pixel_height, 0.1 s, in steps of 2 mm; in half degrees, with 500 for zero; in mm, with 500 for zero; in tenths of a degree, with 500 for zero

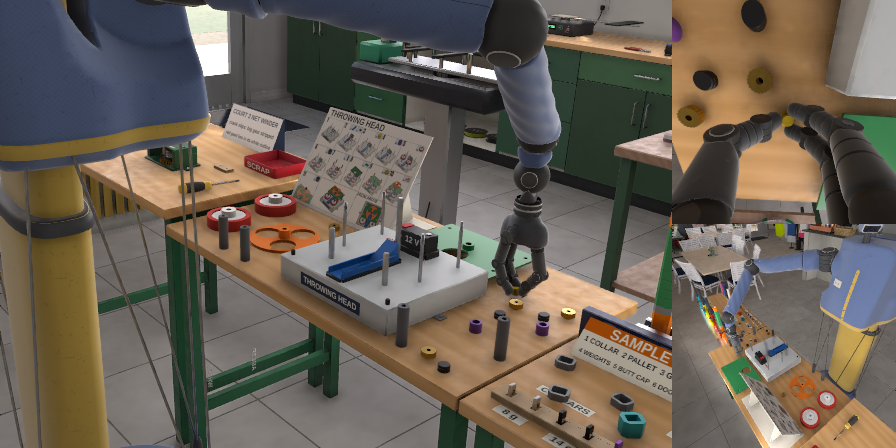R 435 761 1595, 1 100 0, -65 1 76, 3, tips 0 -13 175, 15 14 178, -15 11 177. Base. Camera 1548, 1 36 93, 100 -3 0

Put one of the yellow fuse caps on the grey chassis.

R518273411500499500497t500508497i500492497m500495498 B500500500
